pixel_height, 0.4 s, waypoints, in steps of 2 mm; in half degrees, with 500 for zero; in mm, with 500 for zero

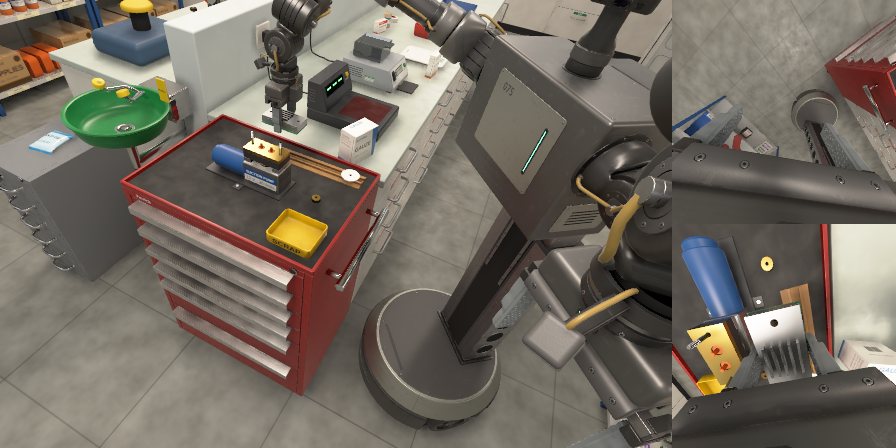R -86 546 899, 0 100 0, 43 0 90, 58. L 220 321 136, 0 100 0, -21 0 98, 110. Camera 1576, 7 72 69, 100 -10 0

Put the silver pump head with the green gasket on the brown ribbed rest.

R289138478500499500490 L540375628
